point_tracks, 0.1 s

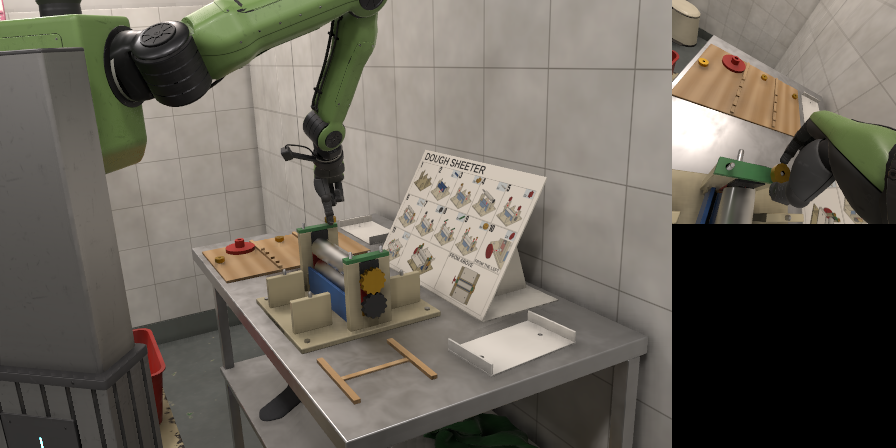R -14 -16 1343, 15 97 20, -4 -19 98, 15, tips 15 25 124, 15 68 125, 7 43 74, -10 41 66. Base. Camera 533, -6 -96 -28
0: (320.5, 161.9, 1.320)
1: (328.9, 217.2, 1.326)
2: (328.4, 214.3, 1.361)
3: (0.015, 0.025, 0.124)
4: (0.015, 0.068, 0.125)
5: (0.007, 0.043, 0.074)
6: (-0.010, 0.041, 0.066)
base: (0.000, 0.000, 0.000)

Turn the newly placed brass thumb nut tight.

0: (320.4, 161.7, 1.320)
1: (328.7, 216.5, 1.333)
2: (328.5, 214.8, 1.353)
3: (0.014, 0.033, 0.124)
4: (0.016, 0.059, 0.124)
5: (0.007, 0.043, 0.075)
6: (-0.010, 0.041, 0.065)
